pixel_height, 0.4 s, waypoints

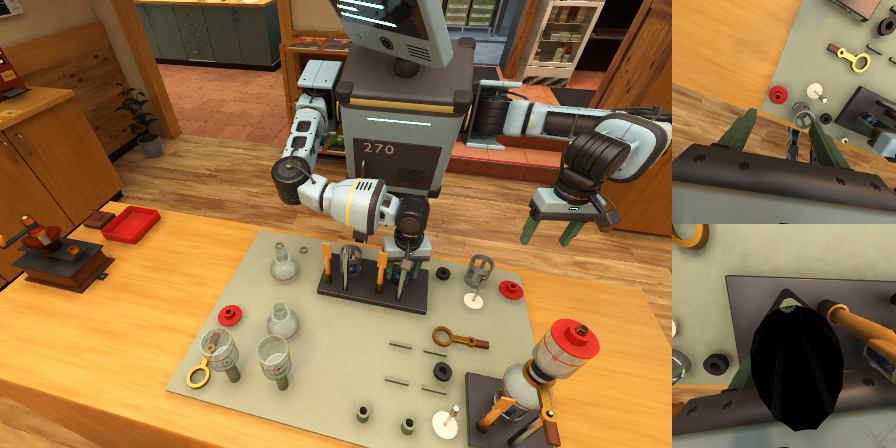R 168 691 548, 1 100 0, -100 1 -2, 58. L 449 510 497, 0 100 -1, -100 0 6, 74. Base. Camera 750, -1 68 73, 100 1 0

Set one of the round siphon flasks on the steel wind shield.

R396255114500500500500 L544238240500500500500 B500500500
